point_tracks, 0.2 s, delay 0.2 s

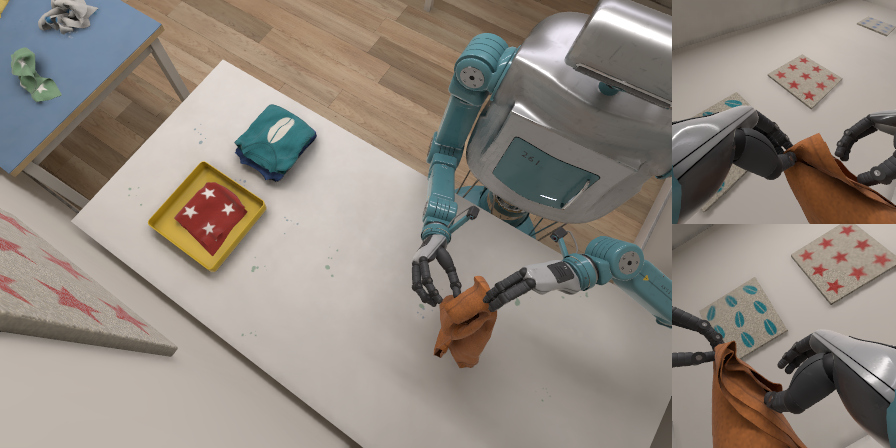R 220 143 872, 32 87 -39, -85 8 -53, 41, tips 15 19 124, 21 75 126, 4 77 125. L 283 139 782, -70 56 44, 62 17 77, 0, tips 17 -42 121, 21 -58 124, 4 -57 124. Base. Camera 1196, -5 -34 -94
0: (421.5, 241.3, 0.919)
1: (455.9, 291.8, 0.889)
2: (433.9, 296.8, 0.856)
3: (0.015, 0.019, 0.124)
4: (0.021, 0.075, 0.126)
5: (0.004, 0.077, 0.125)
10: (554.7, 265.6, 0.729)
11: (494.8, 300.5, 0.789)
12: (491.1, 300.1, 0.774)
13: (0.017, -0.042, 0.121)
14: (0.021, -0.058, 0.124)
15: (0.004, -0.057, 0.124)
base: (0.000, 0.000, 0.000)

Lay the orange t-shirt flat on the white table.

0: (425.8, 251.2, 0.910)
1: (460.8, 302.5, 0.880)
2: (438.5, 308.0, 0.847)
3: (0.015, 0.018, 0.124)
5: (0.004, 0.075, 0.125)
10: (554.8, 265.5, 0.729)
11: (494.8, 300.3, 0.789)
12: (491.1, 299.9, 0.774)
13: (0.017, -0.052, 0.118)
14: (0.021, -0.048, 0.120)
15: (0.004, -0.056, 0.123)
